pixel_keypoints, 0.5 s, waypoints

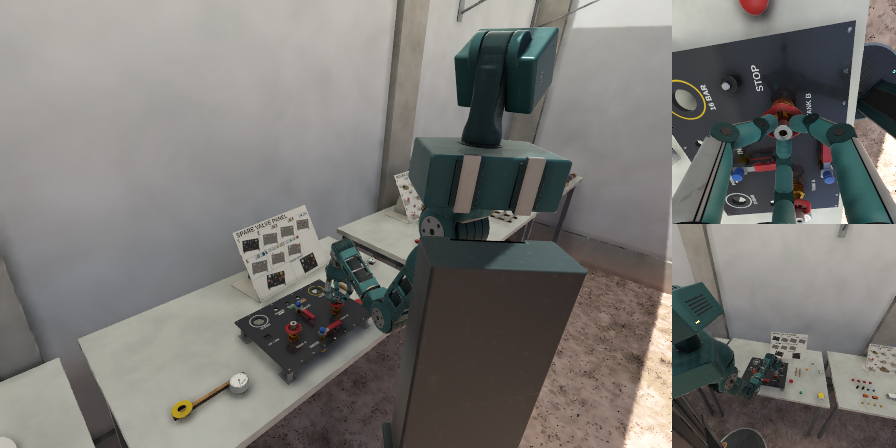R 5 263 1279, -4 91 42, 12 42 -90, 17, tips 0 -17 154, 14 8 153, -15 9 154. Base. Camera 899, 4 -91 -42

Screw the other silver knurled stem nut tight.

R502565501503607491498609509t500513494i485492492m516491491 B500500500
